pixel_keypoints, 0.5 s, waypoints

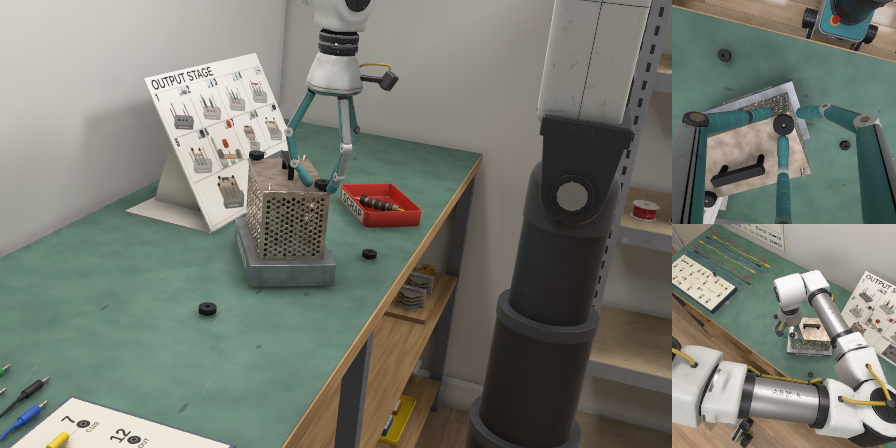R -17 -66 1249, -10 93 36, -59 24 -77, 35, tips 0 -23 199, 20 12 199, -23 12 199. Base. Camera 560, 9 -93 -36

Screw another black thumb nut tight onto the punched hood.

R495324501484426505493444496t500498501i502501501m500501501 B500500500
